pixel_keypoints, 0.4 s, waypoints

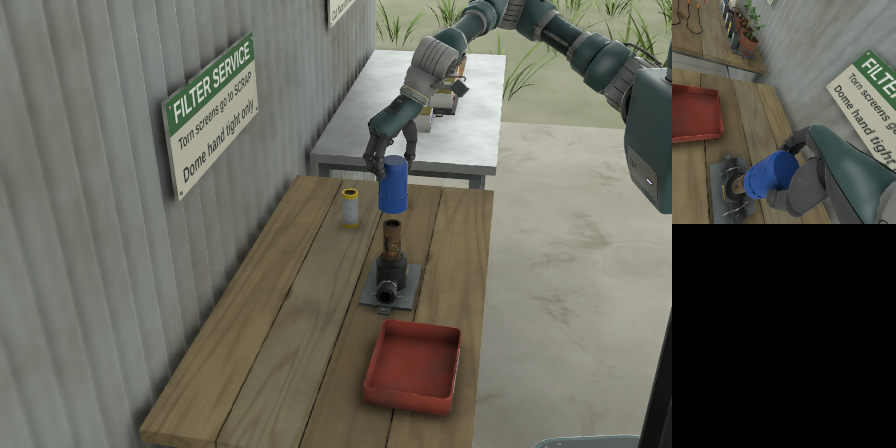R 113 -112 1453, 2 87 49, -86 27 -44, 49, tips 15 14 125, 24 78 126, 7 78 125, -10 43 56, -22 42 51. Camera 898, -2 -87 -49

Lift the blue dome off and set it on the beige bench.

R569295543581378531555379552t503537490i498482497m500484495r500500500l500500500
